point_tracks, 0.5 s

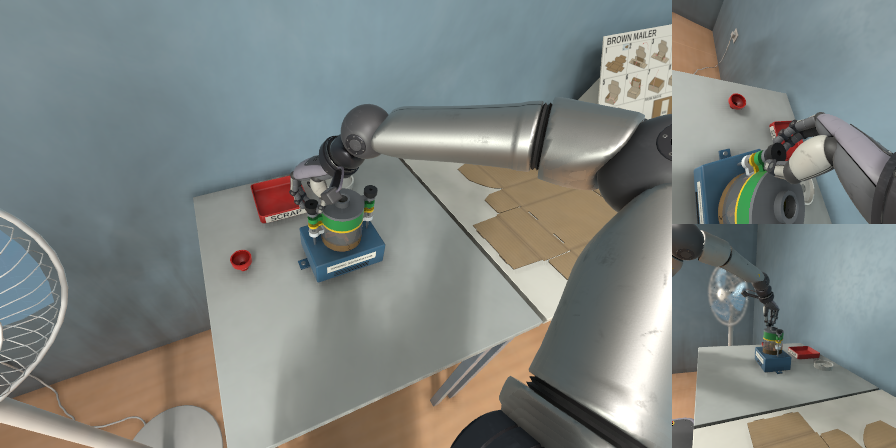R -45 -35 581, 1 68 74, -83 -40 38, 19, tips 12 22 104, 20 54 105, 5 54 105, -8 34 48. Base. Head -22 48. Camera 581, 0 -67 -74
0: (305.4, 148.2, 0.492)
1: (319.1, 207.9, 0.573)
2: (301.8, 199.7, 0.588)
3: (0.012, 0.022, 0.104)
4: (0.020, 0.054, 0.105)
5: (0.005, 0.054, 0.105)
6: (-0.008, 0.034, 0.048)
base: (0.000, 0.000, 0.000)
head: (-0.390, 0.832)

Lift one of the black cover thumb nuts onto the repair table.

0: (305.8, 146.6, 0.491)
1: (316.8, 200.6, 0.583)
2: (304.4, 204.3, 0.576)
3: (0.014, 0.041, 0.098)
4: (0.018, 0.046, 0.103)
5: (0.005, 0.044, 0.101)
6: (-0.008, 0.036, 0.046)
head: (-0.388, 0.832)
